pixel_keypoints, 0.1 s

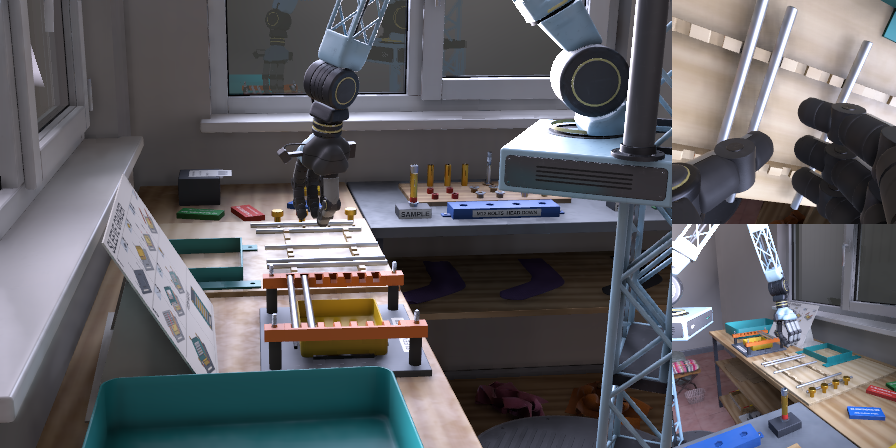R -35 -25 1885, -9 89 46, -39 -45 80, 15, tips 0 -20 176, 30 19 178, 0 18 178, -30 18 178. Base. Camera 627, 0 -96 -28

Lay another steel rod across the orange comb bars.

R483405538484489531480478535t500500500i500499500m500500500r500499500 B500500500
